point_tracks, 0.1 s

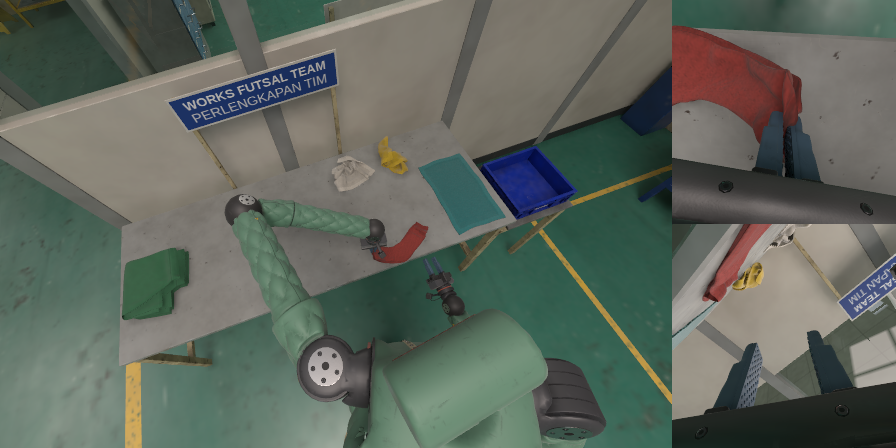R 418 164 1297, -32 -84 43, -86 7 -51, 44. L 171 118 1344, 10 46 88, -98 18 2, 5. Base. Camera 2160, -9 -46 -88
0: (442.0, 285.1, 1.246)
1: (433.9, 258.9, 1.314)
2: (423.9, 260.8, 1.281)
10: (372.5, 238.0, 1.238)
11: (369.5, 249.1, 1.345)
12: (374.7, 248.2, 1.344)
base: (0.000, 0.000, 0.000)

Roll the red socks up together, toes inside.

0: (442.1, 285.0, 1.246)
1: (434.0, 258.9, 1.314)
2: (424.1, 260.8, 1.281)
10: (373.5, 237.5, 1.238)
11: (370.8, 248.6, 1.345)
12: (375.1, 247.8, 1.344)
base: (-0.002, 0.002, 0.000)
